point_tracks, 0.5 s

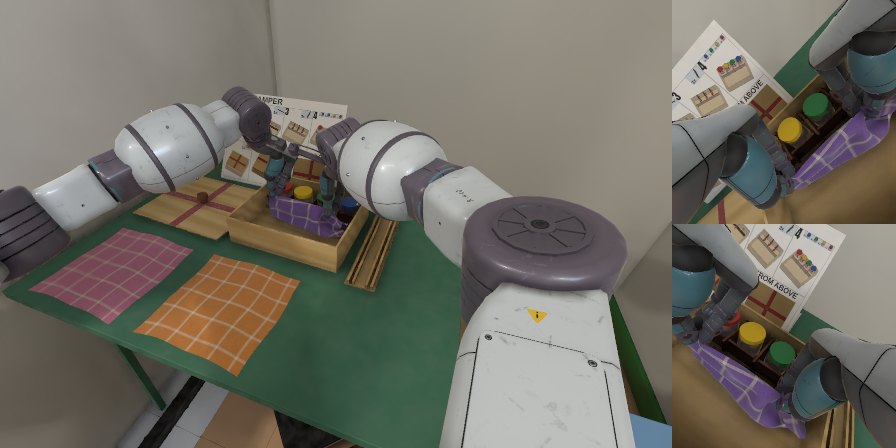R -20 -40 867, -17 83 53, 23 -50 84, 0, tips 19 49 154, 29 63 155, 6 63 154. L -163 -95 895, -20 82 54, -48 40 -78, 0, tips 21 -41 152, 29 -59 154, 6 -55 151. Base. Camera 1376, 1 -80 -60
0: (335.0, 166.6, 0.802)
1: (326.4, 209.7, 0.858)
2: (328.3, 206.2, 0.875)
3: (0.019, 0.049, 0.154)
4: (0.029, 0.063, 0.155)
5: (0.006, 0.063, 0.154)
10: (280.9, 147.7, 0.830)
11: (273.8, 189.8, 0.887)
12: (278.3, 187.5, 0.903)
13: (0.021, -0.041, 0.152)
14: (0.029, -0.059, 0.154)
15: (0.006, -0.055, 0.151)
base: (0.000, 0.000, 0.000)

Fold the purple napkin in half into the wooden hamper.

0: (330.9, 169.2, 0.800)
1: (323.3, 212.7, 0.854)
2: (325.2, 209.3, 0.871)
3: (0.025, 0.080, 0.141)
4: (0.028, 0.042, 0.146)
5: (0.007, 0.056, 0.150)
10: (277.2, 151.0, 0.829)
11: (270.6, 193.2, 0.885)
12: (275.2, 190.9, 0.901)
13: (0.024, -0.066, 0.144)
14: (0.029, -0.042, 0.146)
15: (0.007, -0.052, 0.149)
